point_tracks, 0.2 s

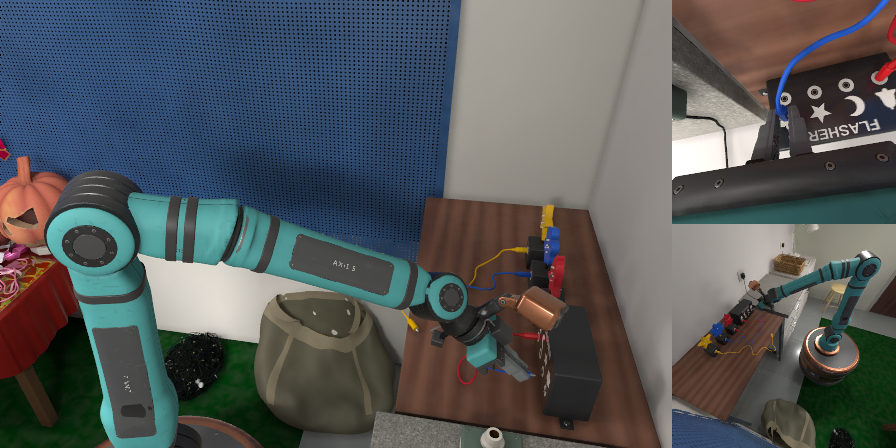R 336 267 991, 73 64 25, 21 -56 80, 11. Base. Camera 873, -3 -83 -56
0: (475.5, 330.6, 0.961)
1: (519.5, 376.0, 0.979)
2: (518.5, 362.7, 1.004)
base: (0.000, 0.000, 0.000)

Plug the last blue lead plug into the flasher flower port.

0: (476.2, 333.2, 0.965)
1: (519.9, 376.0, 0.987)
2: (519.3, 367.3, 1.003)
